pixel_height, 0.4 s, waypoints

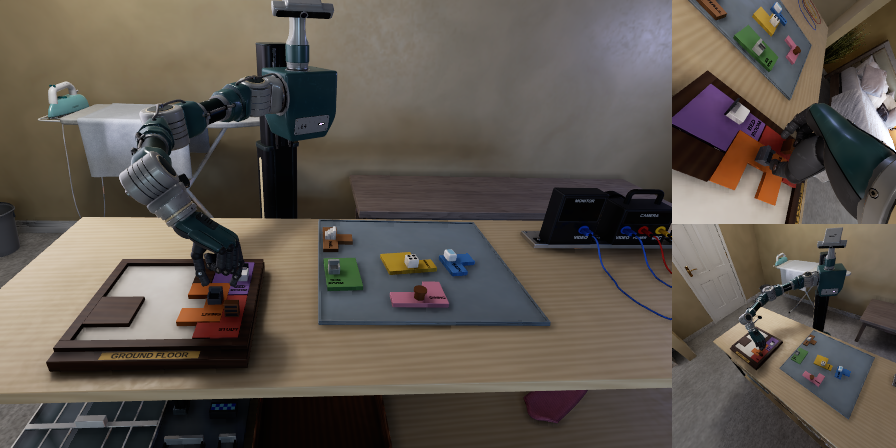R -204 445 625, 0 99 -16, 100 0 3, 23, tips 15 20 124, 15 72 126, 6 44 70, -10 41 63, -22 39 57. Base. Camera 531, 2 45 89, 100 -4 0

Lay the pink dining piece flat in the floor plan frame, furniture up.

R279269101505550499502t500499500i500502500m500499505r500500504l500500502 B500500500
